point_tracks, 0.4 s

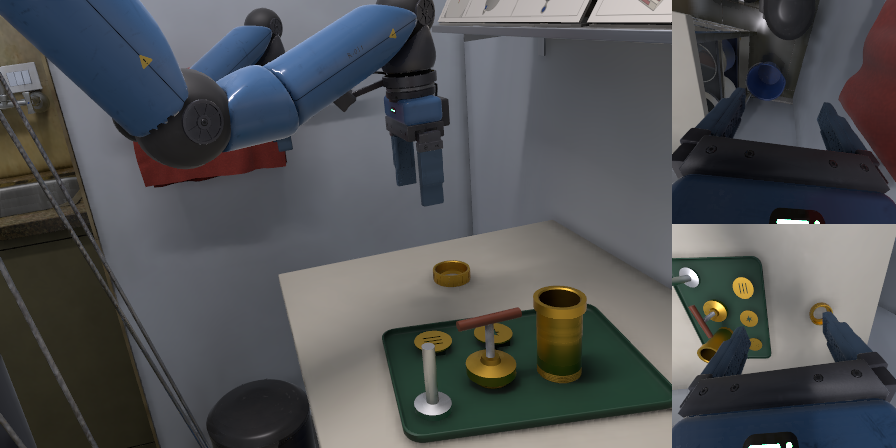R 113 -53 797, 13 93 34, -21 -31 93, 94. L -113 -175 1210, 13 93 34, -21 -31 93, 94. Base. Camera 1245, -13 -93 -35
0: (409.9, 96.7, 0.756)
1: (432.4, 195.6, 0.744)
2: (404.0, 174.6, 0.850)
10: (271.1, 80.8, 1.168)
11: (277.5, 134.4, 1.262)
12: (284.3, 144.2, 1.157)
base: (0.000, 0.000, 0.000)

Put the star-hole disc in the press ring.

0: (411.7, 97.4, 0.751)
1: (434.0, 197.1, 0.740)
2: (405.3, 175.3, 0.845)
10: (271.4, 79.9, 1.162)
11: (277.7, 133.6, 1.257)
12: (284.6, 143.8, 1.152)
base: (0.000, -0.003, -0.001)
